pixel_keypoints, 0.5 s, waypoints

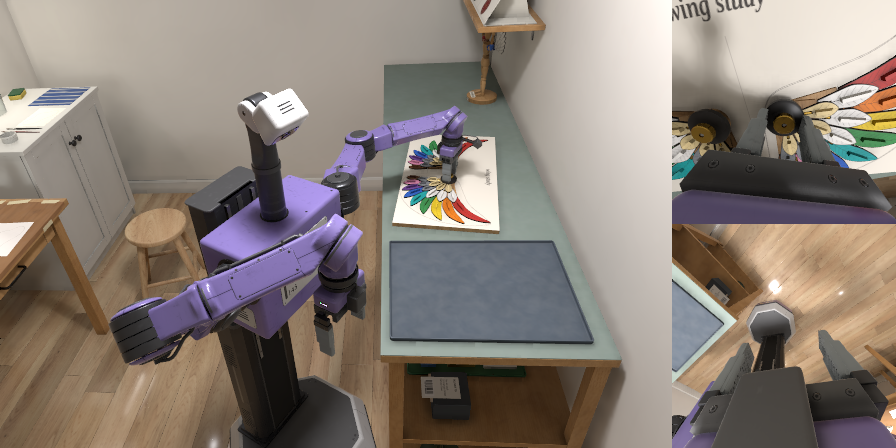R 13 198 983, 7 80 59, -56 52 -64, 94. L 405 -178 1869, 7 80 59, -51 53 -67, 45. Base. Camera 1893, -6 -80 -59

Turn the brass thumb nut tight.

R502586499 L615364484 B500500501
